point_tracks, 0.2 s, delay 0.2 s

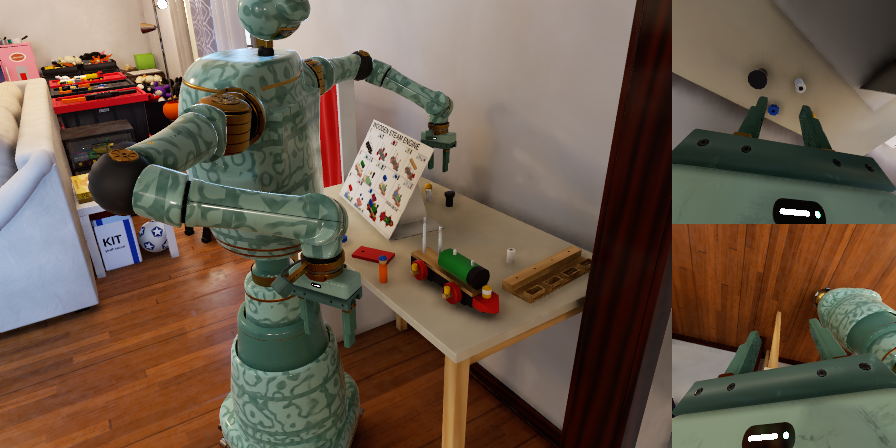R -11 183 859, 7 90 43, -85 -17 50, 68. L 346 -194 1726, 7 90 43, -73 -24 64, 46. Base. Camera 711, -6 -90 -43
0: (322.9, 269.7, 0.808)
1: (350.8, 338.6, 0.837)
2: (306.8, 323.9, 0.881)
10: (437.4, 131.2, 1.675)
11: (428.8, 164.2, 1.747)
12: (445.4, 167.5, 1.705)
base: (0.000, 0.000, 0.000)

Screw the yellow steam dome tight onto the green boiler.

0: (322.7, 269.7, 0.808)
1: (350.6, 338.5, 0.837)
2: (306.6, 323.9, 0.881)
10: (432.0, 135.8, 1.729)
11: (422.1, 169.8, 1.781)
12: (441.0, 168.7, 1.779)
